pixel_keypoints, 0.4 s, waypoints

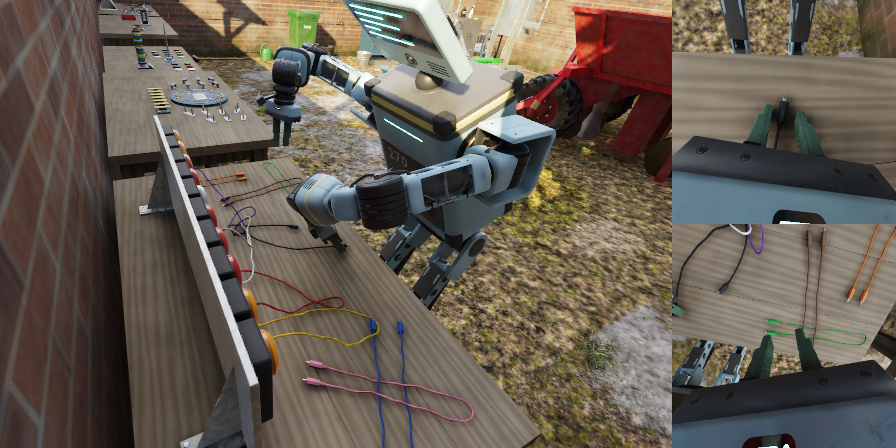R -180 -273 1173, -15 84 52, -79 -42 44, 32. L 11 62 1091, 47 63 61, 25 57 -78, 32. Base. Camera 686, 9 -82 -57

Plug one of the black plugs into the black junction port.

R447319500 L483492501504533512501526489 B500500500
